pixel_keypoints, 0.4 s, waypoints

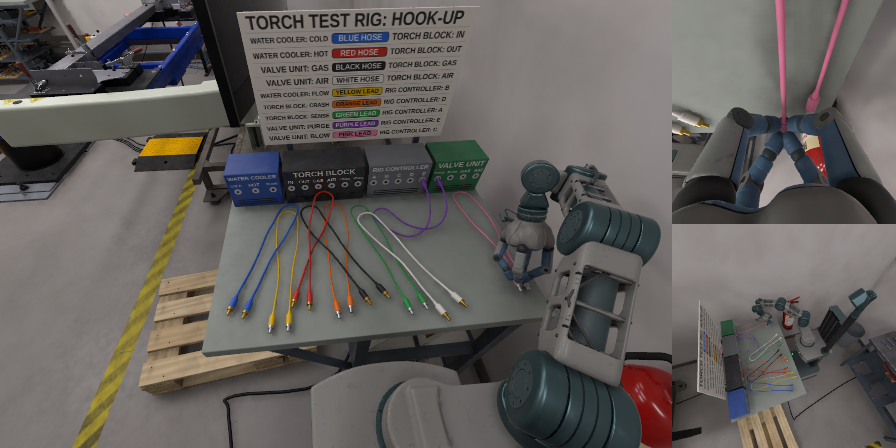R 475 138 728, 4 95 32, 75 19 -64, 6, tips 0 -17 155, 18 0 156, 0 8 151, -9 0 151. Base. Head -6 49. Camera 688, 0 -66 -75

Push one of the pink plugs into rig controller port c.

R701499439684563453693567460t500523485i462500470m500474477r528500476 B500500500 E500500
